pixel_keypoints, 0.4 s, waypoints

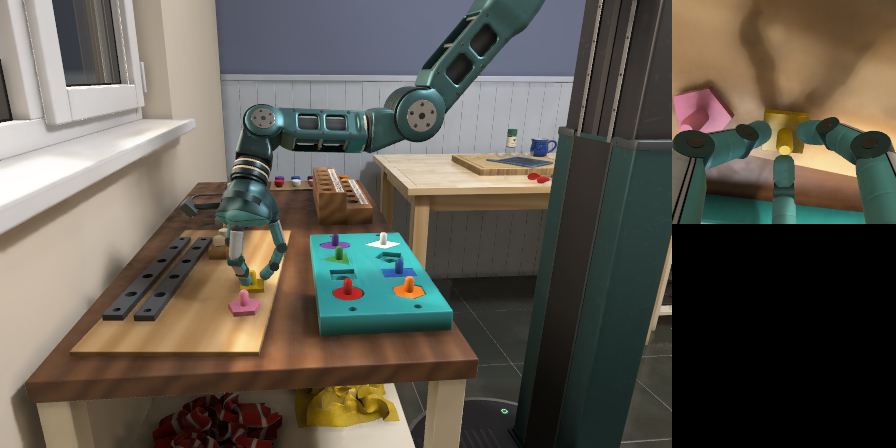R -143 82 775, -1 95 31, 26 -30 92, 26, tips 0 -21 152, 18 11 152, -18 11 153. Base. Camera 1154, 1 -95 -31

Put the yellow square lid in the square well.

R411472501410580505420566498t500505500i496498500m505497500 B500500500
